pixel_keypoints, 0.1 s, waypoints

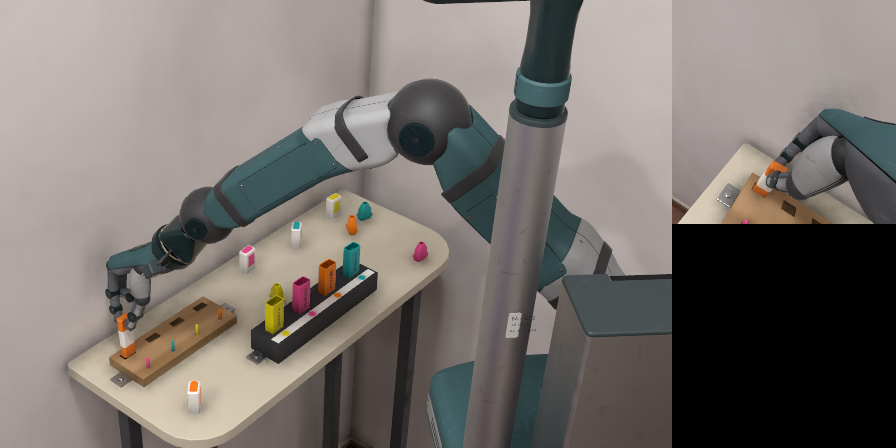R -305 136 1567, -18 91 38, -78 -37 51, 0, tips 15 36 125, 16 59 126, 7 44 69. Base. Camera 1083, 3 -83 -56

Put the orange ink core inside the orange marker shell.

R307534493303650494294640494t501504499i501495499m500500501 B500500500
